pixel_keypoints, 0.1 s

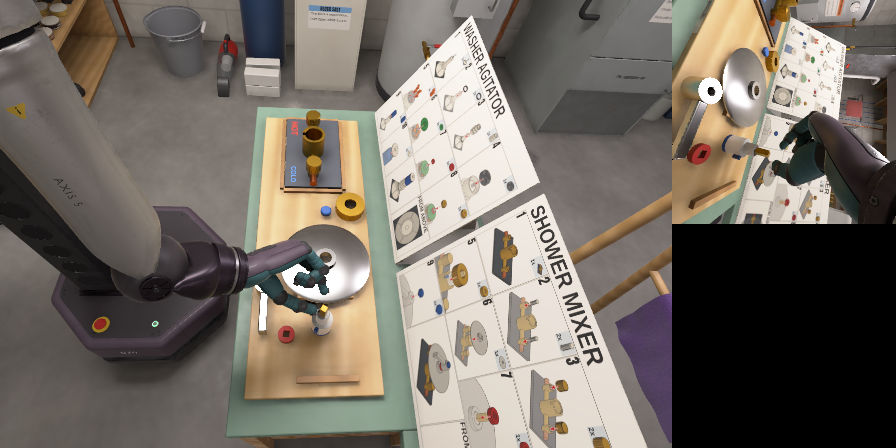R -30 108 573, 62 68 39, 48 -72 50, 10, tips 15 29 124, 15 64 125, 6 43 74, -10 41 66, -22 39 60. Base. Camera 668, 9 -53 -84

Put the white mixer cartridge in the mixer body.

R425533512476622513484601509t500500500i500500500m500500499l500500500 B500500500
